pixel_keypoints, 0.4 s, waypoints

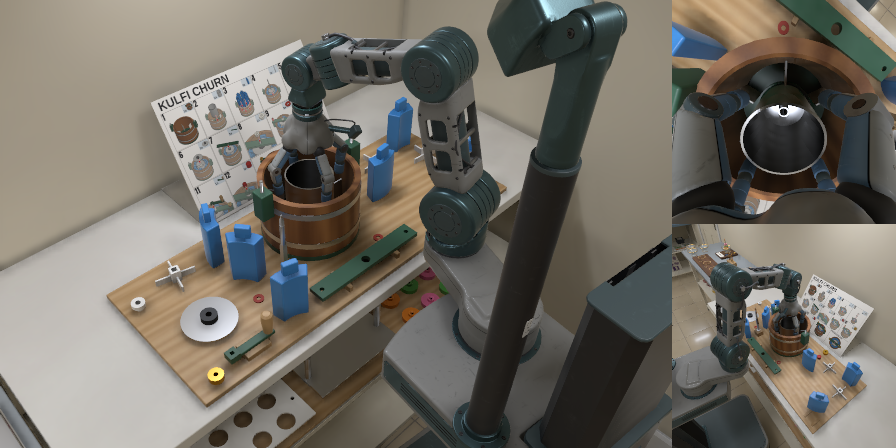R -56 -98 1420, 0 74 67, -87 34 -37, 123, tips 0 -71 157, 71 0 158, 0 71 158, -71 0 158. Base. Camera 1039, 0 -74 -68

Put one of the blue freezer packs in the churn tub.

R473303463503364466446394464t500499500i500500500m500500500r500500500 B500500500
